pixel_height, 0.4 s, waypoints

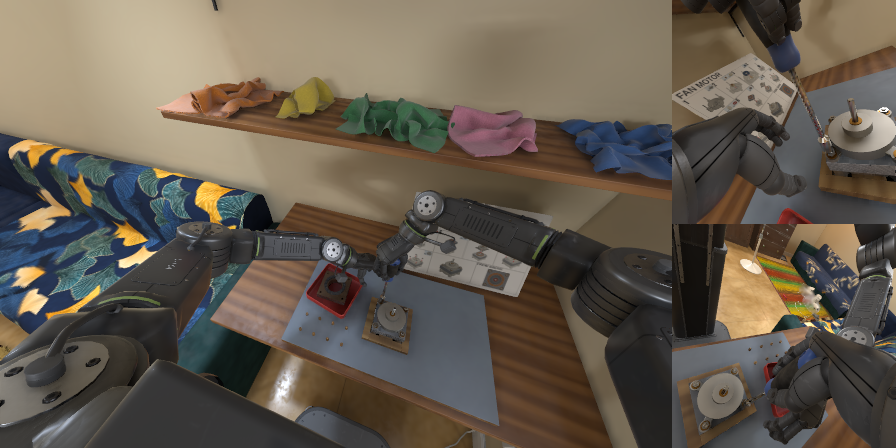R 141 504 314, 10 99 -9, -96 7 -26, 18, tips 13 22 104, 20 50 106, 5 56 105, -9 36 47, -18 35 43. L 118 626 367, 28 94 -18, -93 22 -29, 49, tips 13 -8 104, 20 -70 106, 5 -70 105, -8 -34 55, -18 -33 50. Base. Camera 753, 0 71 70, 100 0 0

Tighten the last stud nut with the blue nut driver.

R389274244499473500485t500510498i500498499m500490496r500500500l500500500 L373279127500500500501t500500500i500500500m500500500r500500500l500500500 B500500500
